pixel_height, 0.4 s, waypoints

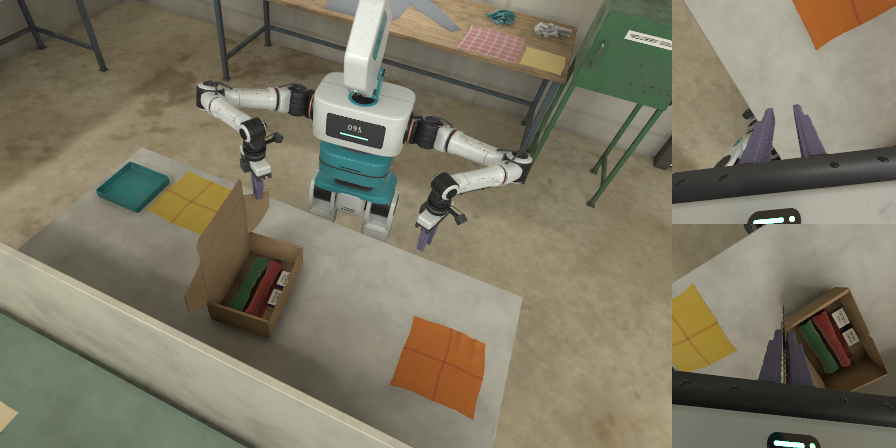R -181 1052 1026, 0 100 0, 51 0 -86, 7. L 366 1101 888, 0 100 0, -67 0 -74, 30. Base. Camera 1327, 5 75 65, 100 -7 0

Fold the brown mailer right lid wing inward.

R259196275500530499501 L423243226500500501500 B500500500
